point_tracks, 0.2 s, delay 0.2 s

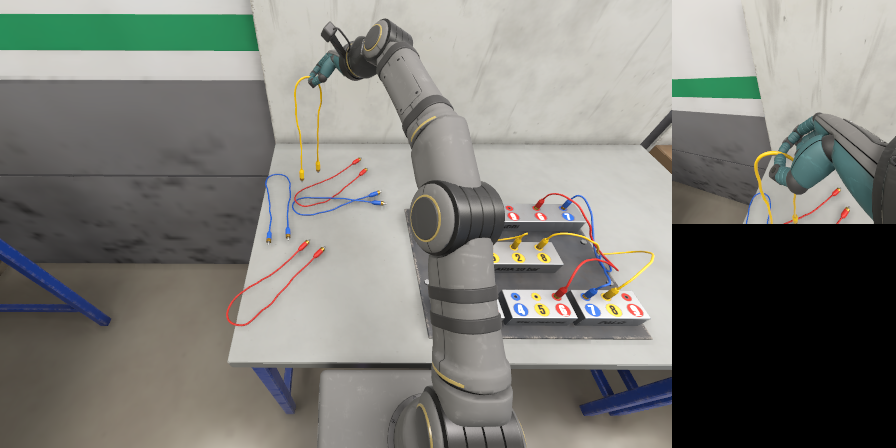R -57 -308 661, -76 36 54, 9 -76 64, 0, tips 15 31 91, 16 44 92, 5 38 53. Base. Head 0 50. Camera 651, 0 -64 -77
0: (352.6, 42.9, 0.597)
1: (308.0, 82.8, 0.655)
2: (309.3, 78.5, 0.668)
3: (0.015, 0.031, 0.091)
4: (0.016, 0.044, 0.092)
5: (0.005, 0.038, 0.053)
base: (0.000, 0.000, 0.000)
head: (0.001, 0.873)

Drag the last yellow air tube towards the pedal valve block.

0: (351.8, 43.3, 0.598)
1: (307.3, 83.0, 0.656)
2: (308.7, 78.6, 0.670)
3: (0.016, 0.041, 0.086)
4: (0.018, 0.034, 0.086)
base: (-0.009, -0.011, 0.000)
